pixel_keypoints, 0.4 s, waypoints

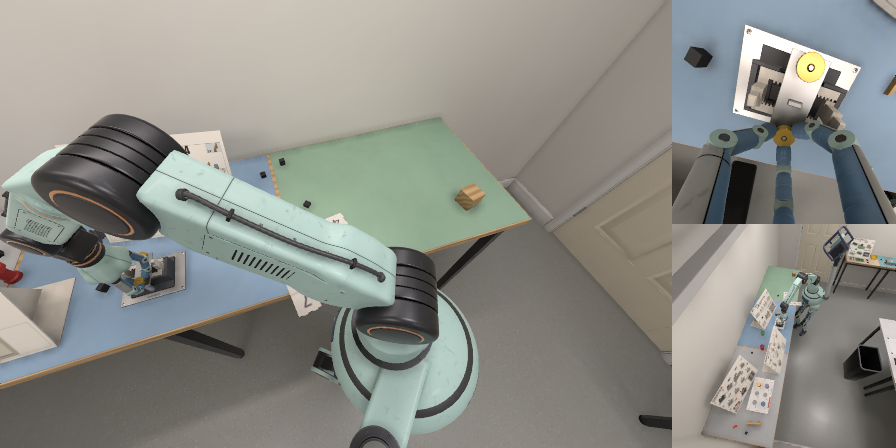R -516 148 655, 0 55 84, 100 -8 5, 20, tips 0 -18 146, 15 10 146, -15 8 146. Base. Head -63 57. Camera 708, 0 -54 -84

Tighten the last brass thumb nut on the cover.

R264552490291590480310573503t500498500i502501500m498501500 B500500500 E501500
